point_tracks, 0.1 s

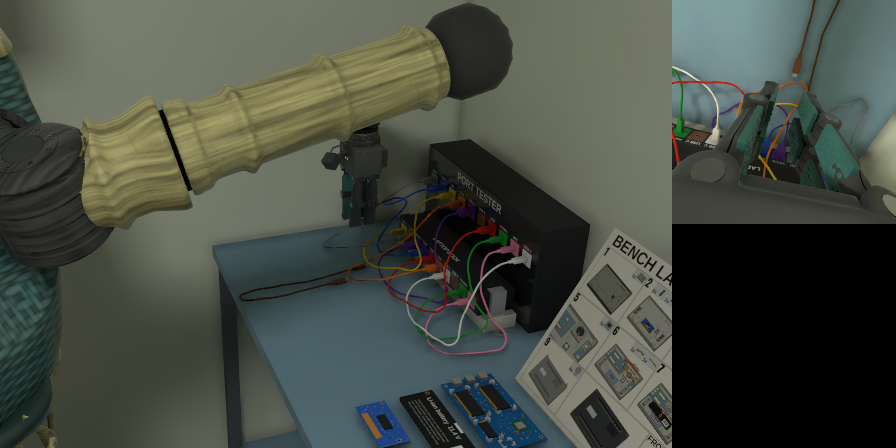R 43 -22 1601, -2 89 46, -37 -43 82, 24. Base. Camera 862, 2 -89 -45
0: (359.6, 153.5, 1.547)
1: (362.2, 216.4, 1.583)
2: (353.2, 206.9, 1.619)
base: (0.000, 0.000, 0.000)

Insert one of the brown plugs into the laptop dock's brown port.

0: (340.3, 161.5, 1.554)
1: (344.0, 224.0, 1.590)
2: (334.6, 214.6, 1.625)
